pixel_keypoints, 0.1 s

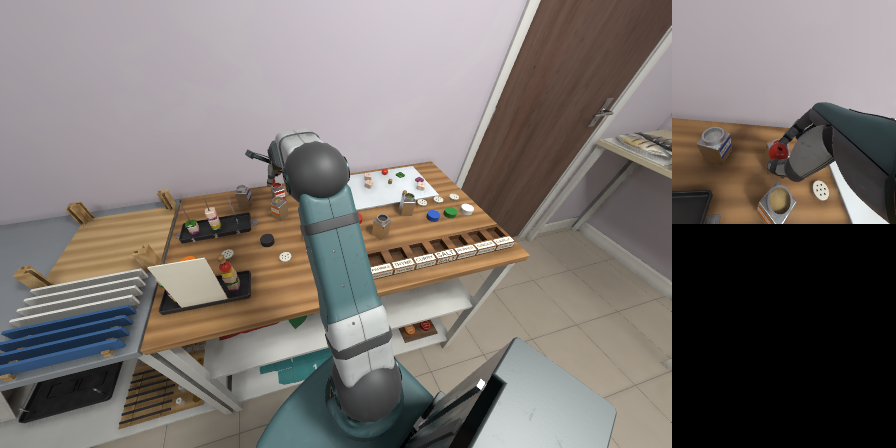R -234 -160 915, -44 59 68, 17 -69 71, 14, tips 15 27 124, 15 67 125, 7 45 63. Base. Head -42 44. Camera 1521, 0 -72 -69

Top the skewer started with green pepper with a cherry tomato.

R429396470418438474421433464t500508498i501492498m500500500 B500500500
